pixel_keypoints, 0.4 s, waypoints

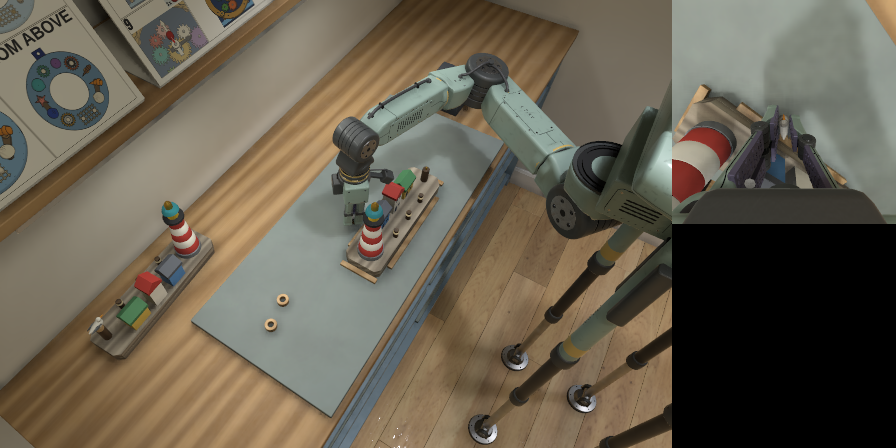R 39 -22 1140, 0 57 82, -13 -81 57, 14. Base. Camera 977, -1 -57 -82

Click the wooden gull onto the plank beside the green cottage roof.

R526331505525393509521385501 B500500500
